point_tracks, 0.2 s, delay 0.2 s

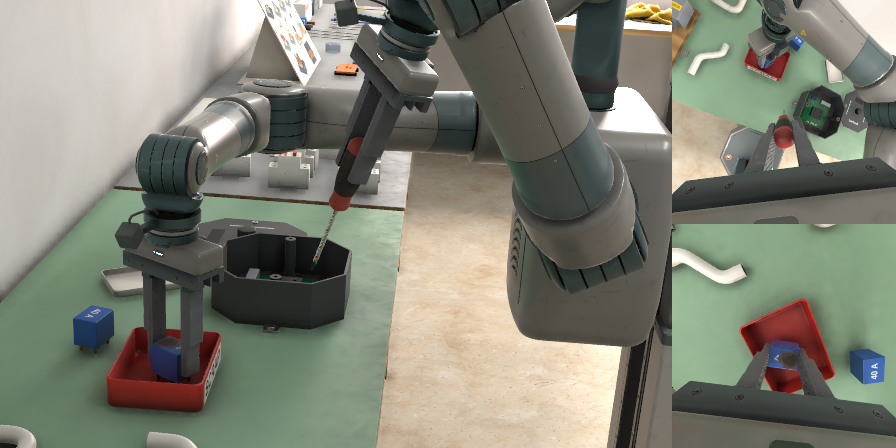R -208 172 1357, -5 94 34, -81 -24 54, 47. L 22 -74 1338, -33 81 49, -40 -59 70, 28. Base. Camera 1512, 5 -94 -34
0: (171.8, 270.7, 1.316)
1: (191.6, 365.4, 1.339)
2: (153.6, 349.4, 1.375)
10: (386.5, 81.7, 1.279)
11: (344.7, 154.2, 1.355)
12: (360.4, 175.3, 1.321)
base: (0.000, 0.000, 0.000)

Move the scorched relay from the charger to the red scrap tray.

0: (171.7, 271.5, 1.316)
1: (198.3, 369.0, 1.333)
2: (147.3, 347.5, 1.382)
10: (386.3, 81.6, 1.279)
11: (349.0, 160.2, 1.345)
12: (355.5, 169.0, 1.330)
